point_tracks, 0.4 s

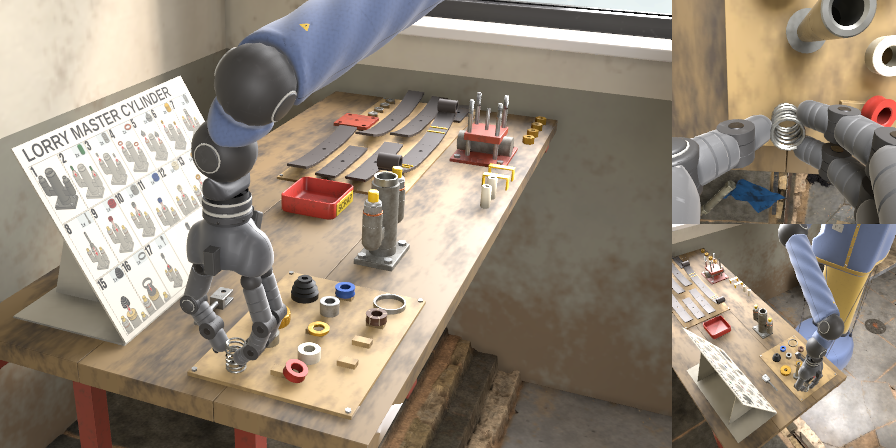R -132 151 1081, -1 90 43, 93 17 -34, 16, tips 0 -20 176, 15 19 178, -15 19 178. Base. Camera 629, 2 -91 -41
0: (228.8, 257.8, 1.030)
1: (220.3, 337.1, 1.087)
2: (245.2, 343.3, 1.075)
3: (0.000, -0.020, 0.176)
4: (0.015, 0.019, 0.178)
5: (-0.015, 0.019, 0.178)
base: (0.000, 0.000, 0.000)

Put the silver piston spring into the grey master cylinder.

0: (227.3, 216.8, 1.007)
1: (223.9, 301.1, 1.062)
2: (238.8, 304.6, 1.055)
3: (0.000, -0.012, 0.174)
4: (0.015, 0.012, 0.176)
5: (-0.015, 0.012, 0.176)
